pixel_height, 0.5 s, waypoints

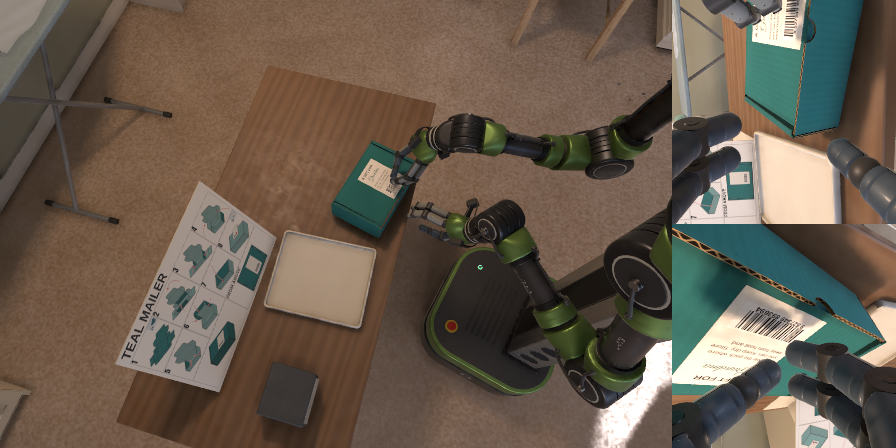R 148 1086 574, -54 77 -33, 29 -20 -94, 3, tips 0 -10 145, 12 10 146, -12 9 147. L 196 1057 434, -74 53 43, 45 85 -27, 53, tips 0 36 146, 12 -34 147, -12 -34 146. Base. Camera 1197, -1 93 37, 100 1 0

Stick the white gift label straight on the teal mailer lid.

R399163137500500500520t500487500i500513500m500513500 L419219140501500500501t500500500i500500500m500500500 B500501500
